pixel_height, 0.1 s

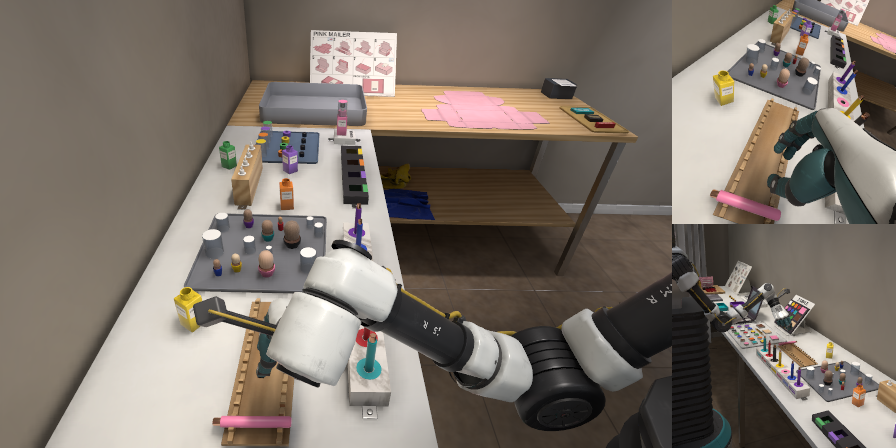R -84 487 366, -33 94 4, 6 -2 100, 25, tips 15 27 125, 24 67 126, 7 67 125, -10 40 66, -22 39 59. Base. Camera 620, 2 57 82, 100 -3 0

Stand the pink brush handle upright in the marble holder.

R251374115498497481500t500499500i501500500m500500500r500500500l500500499 B500500500
